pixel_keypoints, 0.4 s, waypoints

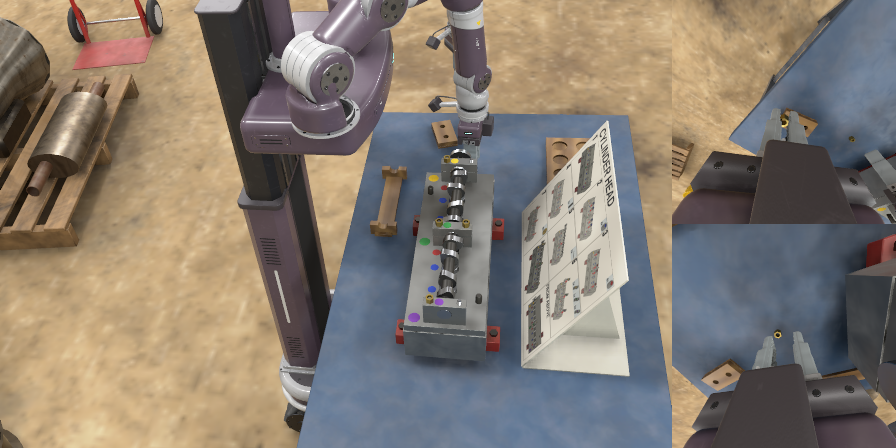R 317 -154 1717, 12 72 68, -30 68 -66, 27. L 320 -376 1868, 12 71 69, 36 62 -70, 12. Base. Camera 1196, -12 -71 -69

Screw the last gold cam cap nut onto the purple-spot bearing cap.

R628357528631406528626428526 L624216499626281501622276497 B500500500
